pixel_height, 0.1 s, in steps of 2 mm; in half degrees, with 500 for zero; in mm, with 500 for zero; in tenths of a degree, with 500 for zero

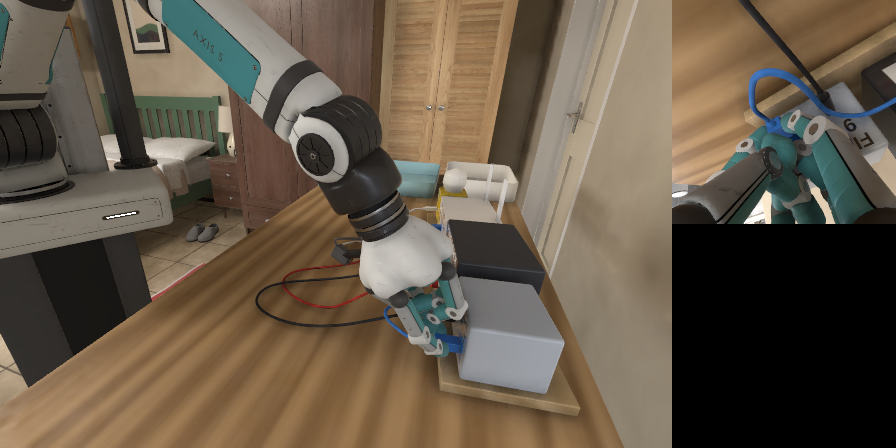R 127 268 302, 50 86 -9, 85 -51 -12, 24, tips 0 32 88, 11 -6 149, -3 -12 124, 9 -13 107, -15 -9 150. Base. Camera 1162, 0 40 92, 100 -1 0

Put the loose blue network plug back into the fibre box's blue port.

R442329448500500500507t500496512i486504492m490494484r504496486l513504494 B500500500
